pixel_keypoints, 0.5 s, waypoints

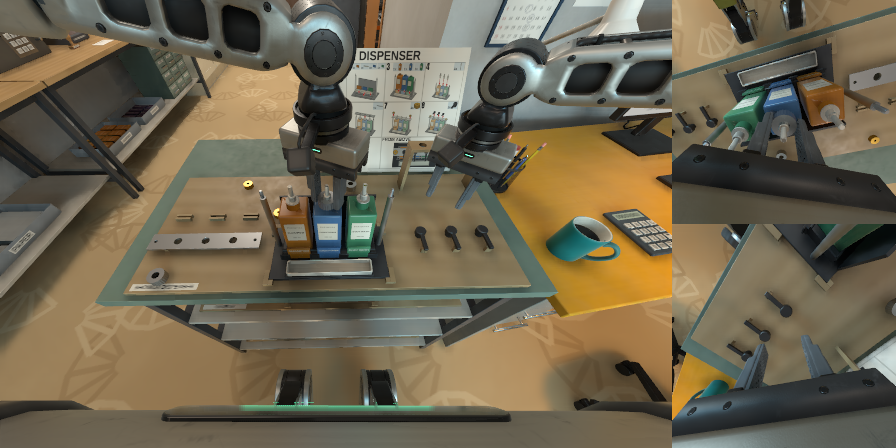R 215 -56 438, 0 61 79, -82 -45 35, 47. L -15 -45 379, 1 61 79, -89 -35 28, 31. Base. Head 0 52. Camera 434, 0 -62 -79

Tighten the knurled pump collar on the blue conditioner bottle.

R638373500 L487360500490447513490472487 B500500500 E501500
